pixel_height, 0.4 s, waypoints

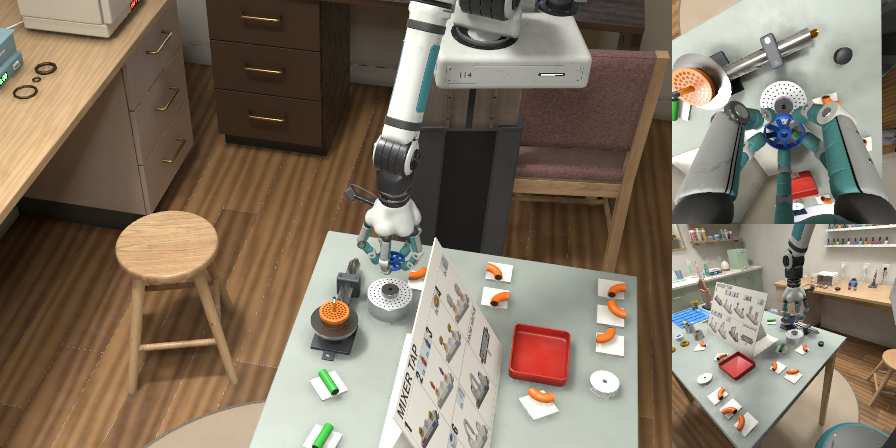R 105 1283 1415, 0 100 0, 100 0 2, 45, tips 0 -29 147, 28 -9 146, 19 25 147, -18 25 147, -29 -10 146. Base. Camera 1419, 0 65 76, 100 0 0

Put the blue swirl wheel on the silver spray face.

R390265113500500500485t500507497i493502498m494492496r505493497l508503497 B500500500
